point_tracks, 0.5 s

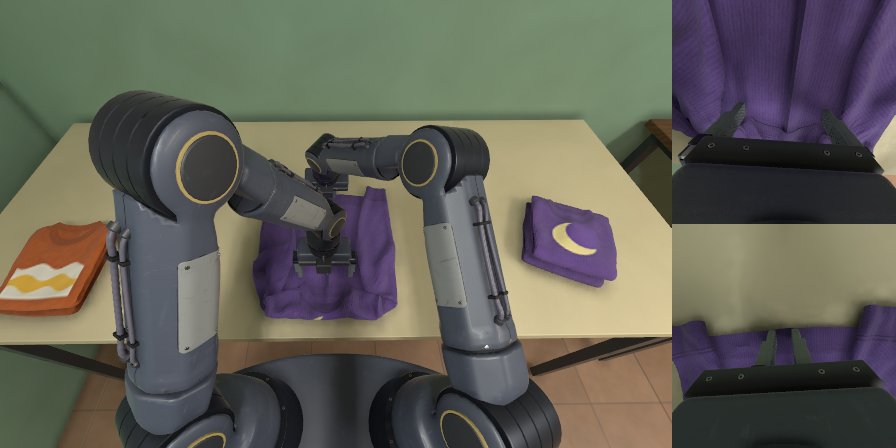R -24 -87 870, 0 30 95, 100 0 0, 21. L -26 116 725, 0 58 81, 100 0 0, 110. Base. Head 0 54. Camera 680, 0 -58 -81
0: (325.6, 174.4, 0.755)
1: (319.7, 193.1, 0.870)
2: (333.8, 193.1, 0.870)
10: (322.9, 244.8, 0.627)
11: (351.1, 270.5, 0.725)
12: (297.6, 270.5, 0.725)
base: (0.000, 0.000, 0.000)
head: (-0.002, 0.948)

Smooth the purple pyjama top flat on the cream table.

0: (325.9, 175.9, 0.758)
1: (320.0, 194.4, 0.873)
2: (334.1, 194.4, 0.873)
10: (322.9, 246.8, 0.632)
11: (350.9, 272.1, 0.730)
12: (297.9, 272.1, 0.729)
